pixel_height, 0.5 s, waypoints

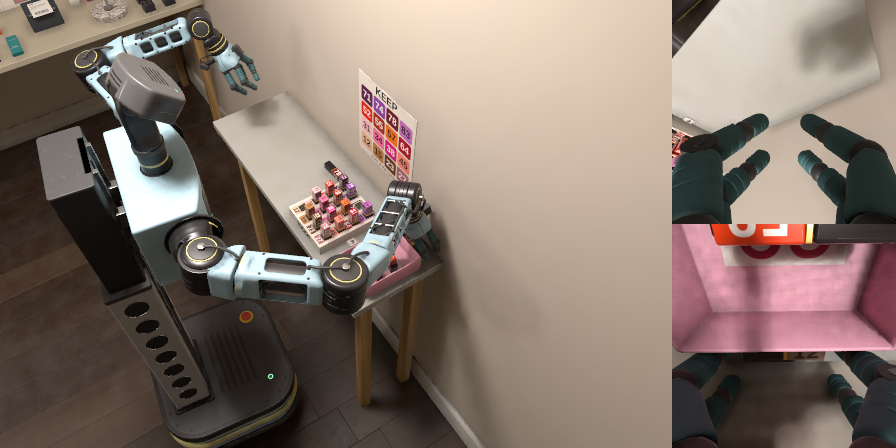R 170 1198 897, 24 96 15, -52 0 85, 82, tips 19 -49 131, 19 49 131, -19 49 131, -19 -49 131. L -295 1041 1365, 47 88 -3, 7 0 100, 26, tips 19 21 131, 19 -21 131, -19 -21 131, -19 21 131. Base. Camera 1228, -3 78 62, 100 4 0

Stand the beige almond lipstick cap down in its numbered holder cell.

R418240025500501500491t500504500i500494500m500494500r500505500 L249083188500500500501i500500500m500500500r500500500 B500500500
